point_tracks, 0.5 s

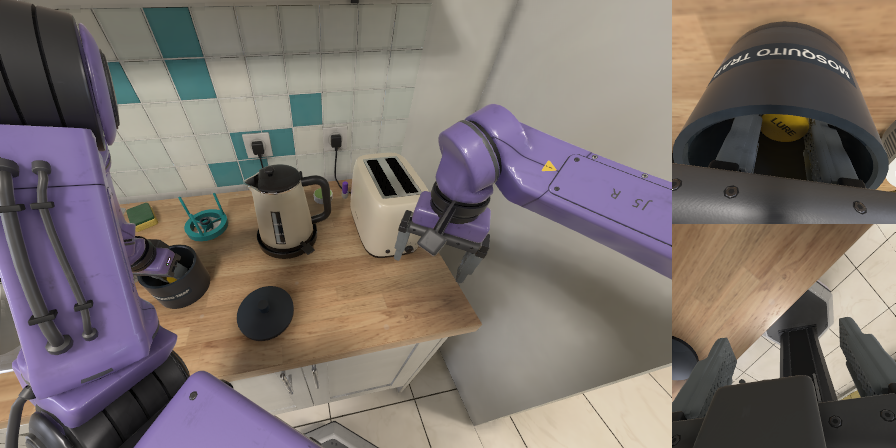R 161 64 427, 0 70 71, 90 31 -31, 94. L -392 127 609, 2 48 88, -100 -4 5, 38. Base. Camera 1482, 0 -70 -71
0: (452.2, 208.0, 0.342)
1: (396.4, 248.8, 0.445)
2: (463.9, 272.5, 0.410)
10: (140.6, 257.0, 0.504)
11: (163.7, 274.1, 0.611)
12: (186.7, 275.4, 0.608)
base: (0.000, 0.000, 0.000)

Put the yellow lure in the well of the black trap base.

0: (452.5, 207.9, 0.342)
1: (396.6, 248.8, 0.445)
2: (464.1, 272.4, 0.410)
10: (143.6, 260.1, 0.512)
11: (167.0, 276.5, 0.618)
12: (187.5, 277.7, 0.616)
